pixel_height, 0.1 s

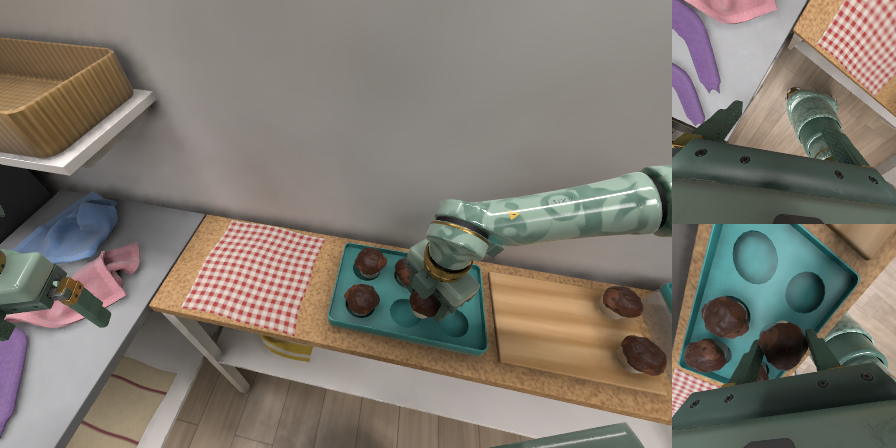R 169 538 266, 0 100 0, 54 0 -84, 59. L -369 397 165, 0 100 0, 99 0 15, 110. Base. Head -8 50. Camera 622, 0 77 64, 100 0 0

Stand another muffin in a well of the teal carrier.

R413297085501500501499 L051322225500500500500 B500500500
